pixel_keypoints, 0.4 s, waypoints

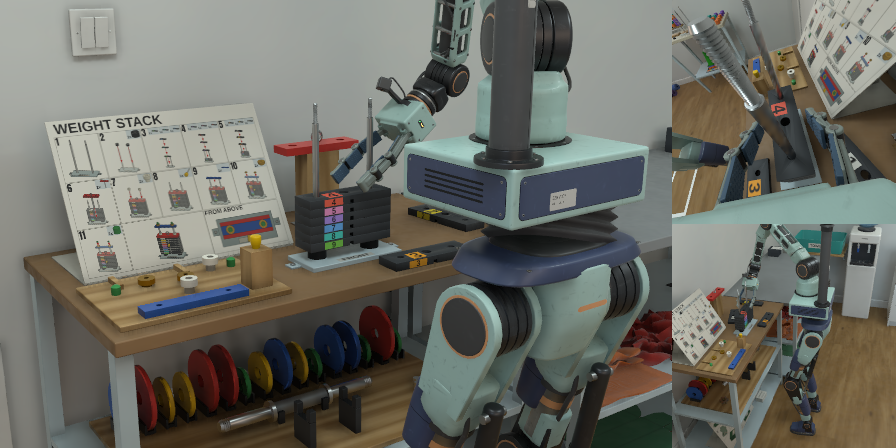R 33 -89 1632, -65 71 -26, -56 -22 80, 75. Base. Camera 502, 0 -96 -27

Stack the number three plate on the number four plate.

R556362500 B500500500
